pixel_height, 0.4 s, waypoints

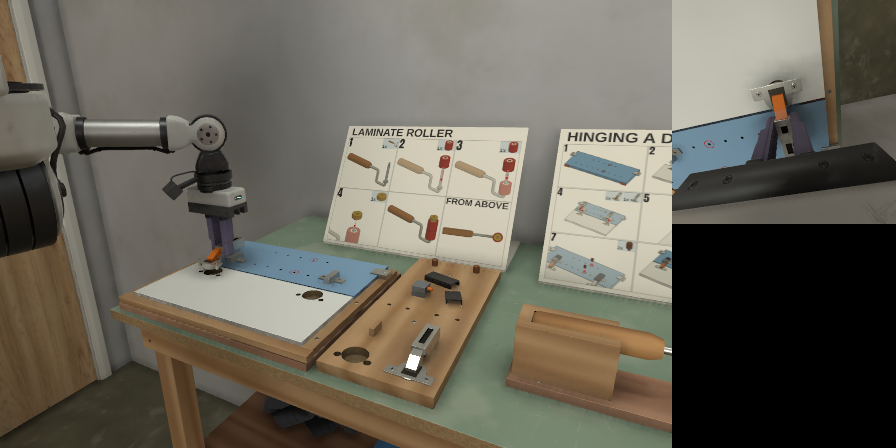R -235 293 809, 0 100 0, -86 0 51, 19. Base. Camera 344, -1 30 95, 100 4 0

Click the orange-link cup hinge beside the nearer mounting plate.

R222250045500499501481 B500500500
